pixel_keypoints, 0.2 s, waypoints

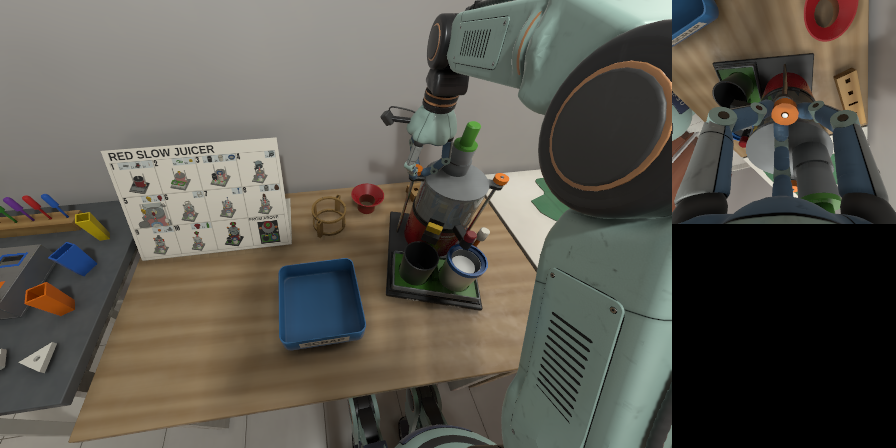R 191 -125 604, 1 64 77, 70 -55 45, 20, tips 0 -20 146, 16 15 146, -12 3 142. Base. Head -8 51. Camera 644, 0 -63 -78

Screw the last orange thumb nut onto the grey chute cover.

R594343505575418516584414494t500511495i491486493m509500496 B500500500 E501500
